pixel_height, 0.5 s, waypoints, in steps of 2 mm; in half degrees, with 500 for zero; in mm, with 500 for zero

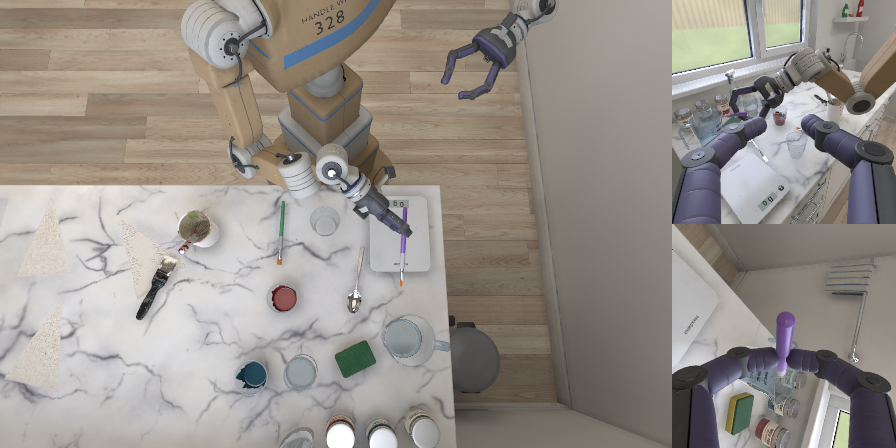R 158 879 188, 69 52 -50, 33 -85 -42, 5, tips 0 -12 130, 0 9 131. L 249 733 467, -71 12 -69, -70 -1 72, 29, tips 0 23 146, 0 -23 147. Camera 2028, 0 97 23, 100 0 0

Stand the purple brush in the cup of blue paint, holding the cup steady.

R427208579547473485495t500503499i500494497 L441137617486468470501t500500499i500500500
